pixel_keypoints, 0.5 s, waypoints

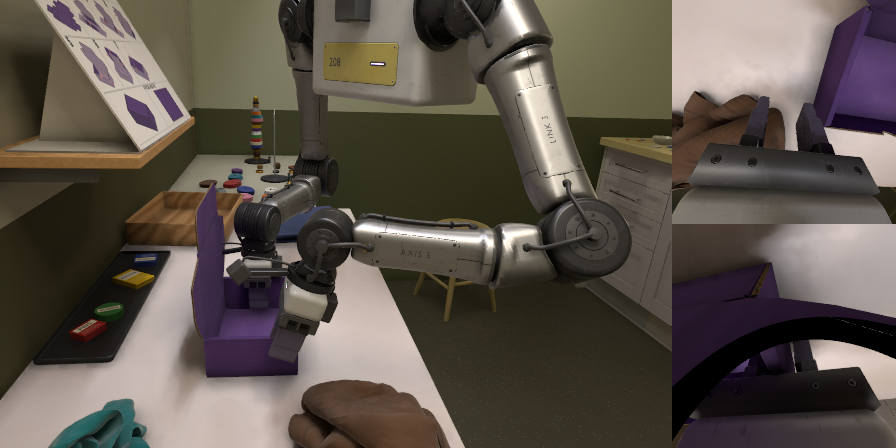R -162 157 1002, -4 94 35, -9 -35 93, 22. L -76 173 697, -37 89 27, -9 -32 94, 36. Base. Camera 507, 4 -94 -33

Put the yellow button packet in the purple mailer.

R423486480422581461424555500 L477569500 B500500501
